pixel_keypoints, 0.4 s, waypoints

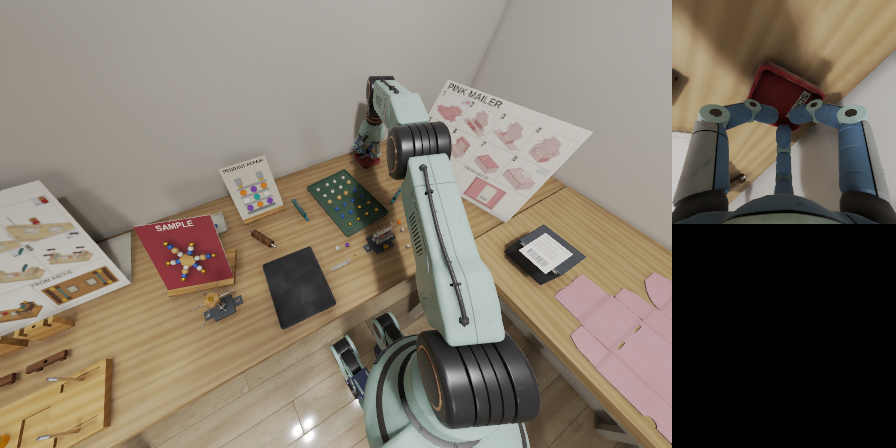R 127 -282 891, -2 47 88, -50 -77 40, 15, tips 0 -16 132, 13 8 132, -14 8 132. Base. Head -28 55. Camera 605, 0 -57 -82

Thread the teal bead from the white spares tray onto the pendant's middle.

R529346450527393452521381459t500499500i502501500m499501500
